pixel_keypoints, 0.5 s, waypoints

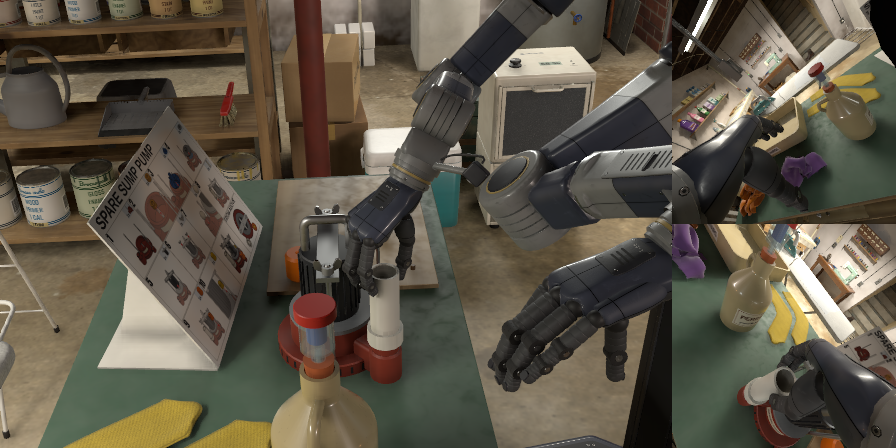R 66 75 1070, 5 86 51, -84 31 -45, 34, tips 16 22 124, 24 71 125, 6 71 125, -10 41 57, -22 41 51. L 203 129 698, -20 90 38, 96 10 26, 96, tips 15 12 123, 21 -106 124, 4 -106 125, -13 -107 122, -28 -104 102. Base. Camera 789, -5 -86 -51

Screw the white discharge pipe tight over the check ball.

R544468500565569500525588502t500495500i500505500m500505500r501500501l501499500 L764535500 B500500500
